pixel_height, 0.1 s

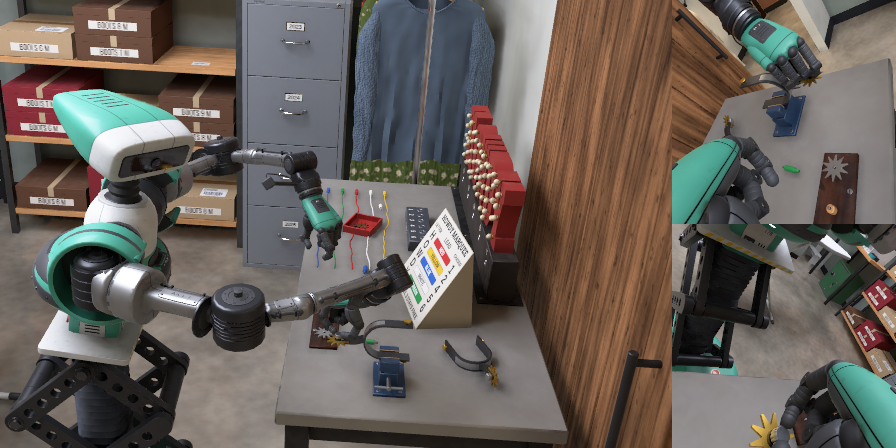R 51 922 1412, -4 100 4, -79 -6 61, 3, tips 18 33 106, 19 59 108, 7 43 66, -10 40 59, -21 40 54. L -4 856 1658, -1 100 0, -59 0 81, 34, tips 15 -13 109, 15 -81 110, 6 -43 74, -10 -40 66, -21 -39 60. Base. Camera 1033, 2 42 91, 100 -5 0

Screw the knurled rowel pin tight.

R338337109501557500497t501509495i501491495m500500498r500501497l500501499 L316254177500500500501t499500500i500500500m500500500r500499499l501500499 B500500500
